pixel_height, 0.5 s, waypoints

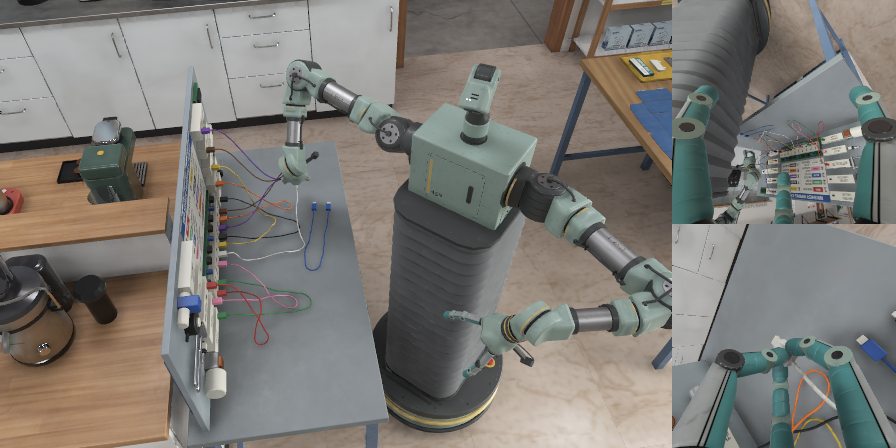R -195 1381 1484, -5 78 62, 11 62 -77, 5, tips 0 -4 140, 14 3 145, -14 3 144. L 286 1205 694, -41 85 34, -22 27 -94, 142, tips 0 82 147, 71 -41 147, -71 -41 147. Base. Camera 1491, -3 74 67, 100 4 0

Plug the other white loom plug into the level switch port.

R282187158495453497511t500509495i466490474m534490474 L470339286500500500500 B500500500
